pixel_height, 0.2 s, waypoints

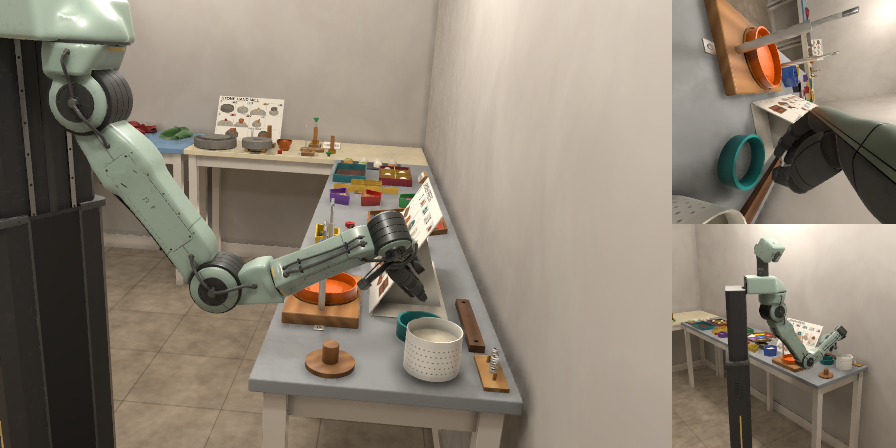R 207 513 1219, 61 76 23, -29 -5 96, 14, tips 19 39 149, 31 72 150, 8 72 150, -13 48 80. Base. Camera 632, 2 29 96, 100 -5 0

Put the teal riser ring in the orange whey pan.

R415294104496493500500t500500500i500500500m500500500r500500499 B500500500
